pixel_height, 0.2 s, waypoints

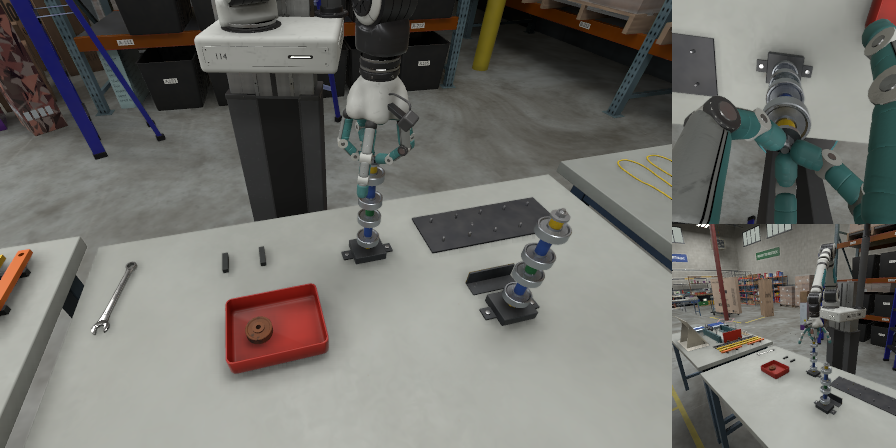R 63 335 543, 0 100 0, -83 0 55, 9, tips 0 -12 133, 90 -29 145, 8 10 133, -6 11 132, -89 -29 145. Base. Camera 575, -1 67 74, 100 1 0

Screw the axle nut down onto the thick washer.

R373160239500519500502t500499500i500500500m501501500r500502500l500500500 B500500500
